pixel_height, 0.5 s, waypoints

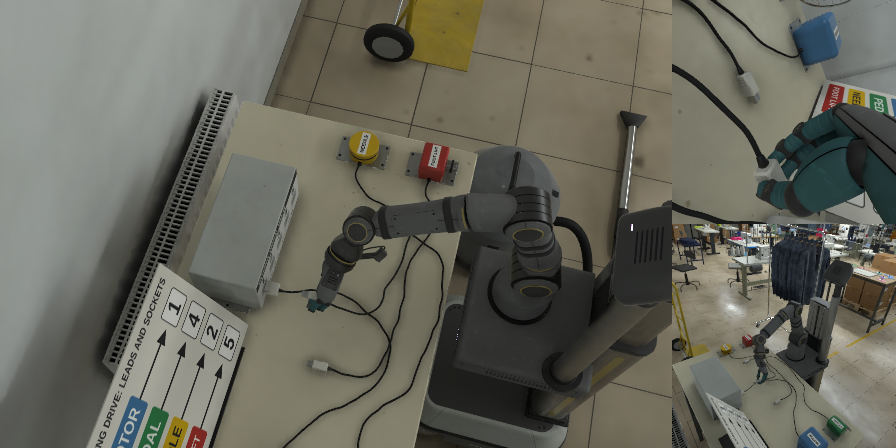R -33 1545 562, -35 93 12, -31 0 -95, 12, tips 13 28 104, 18 53 105, 4 53 106. Base. Camera 1633, 0 90 43, 100 0 0

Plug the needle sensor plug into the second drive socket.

R297269058500493500488t502521492i499487495m500491497 B500500500
